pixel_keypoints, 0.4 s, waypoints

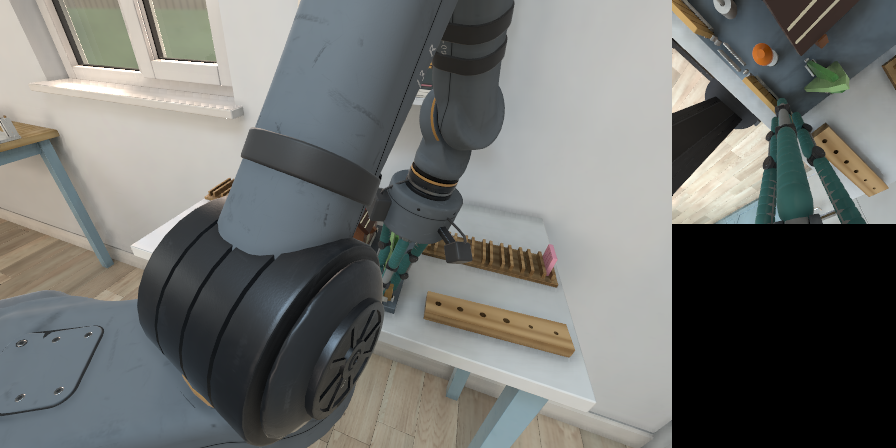R 83 102 531, -21 77 61, 37 -51 77, 25. Base. Camera 1248, 1 -83 -56

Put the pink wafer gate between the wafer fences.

R575494471546589471553561481 B500501500
